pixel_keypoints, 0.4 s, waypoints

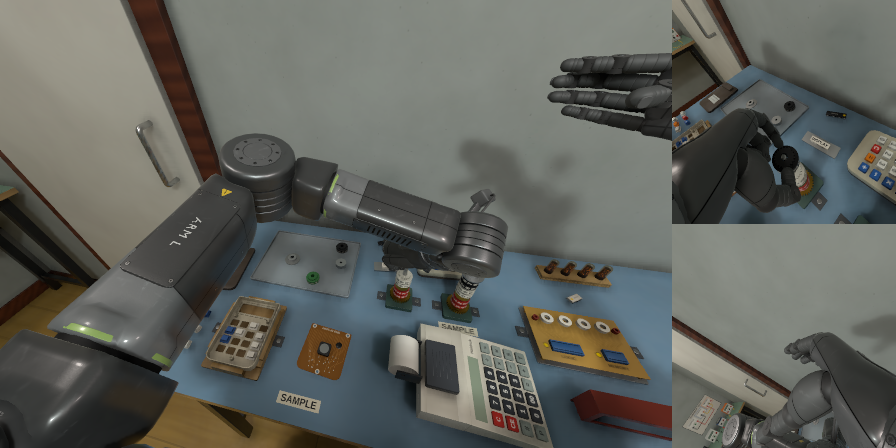R 264 -141 253, -98 -7 16, 17 -64 75, 96, tips 15 -12 123, 21 106 124, 4 106 125, -13 107 122, -28 104 102. L 155 80 551, 23 53 81, 78 39 -48, 17, tips 17 -25 107, 17 -69 108, 7 -45 62, -10 -43 56, -22 -42 50. Camera 569, -2 -76 -65

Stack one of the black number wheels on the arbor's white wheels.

R887284500805311501732271500 L569520519573563522564556509t500493497i501507497m500501501r500500500l500500500
